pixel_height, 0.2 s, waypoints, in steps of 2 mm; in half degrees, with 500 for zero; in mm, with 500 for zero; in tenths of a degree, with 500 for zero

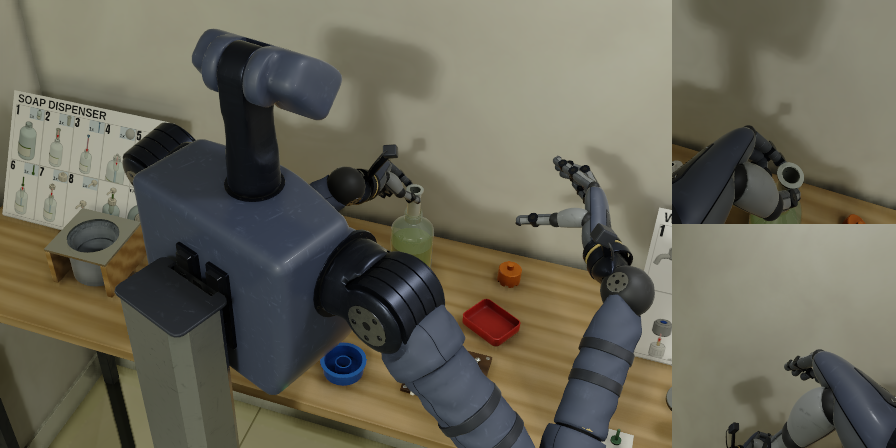R 317 855 1104, -72 18 67, 57 -40 72, 96, tips 15 -12 123, 21 106 124, 4 106 125, -13 107 122, -28 104 102. L 149 1122 1448, 73 67 13, 14 3 -99, 12, tips 16 -27 125, 15 -64 126, 6 -44 66, -10 -42 58, -22 -41 53. Base. Camera 2201, 0 64 77, 100 1 0

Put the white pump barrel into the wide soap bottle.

R541191673 L411200528500500500488t501492499i501508498m500500500r500500500l501500500 B500500500
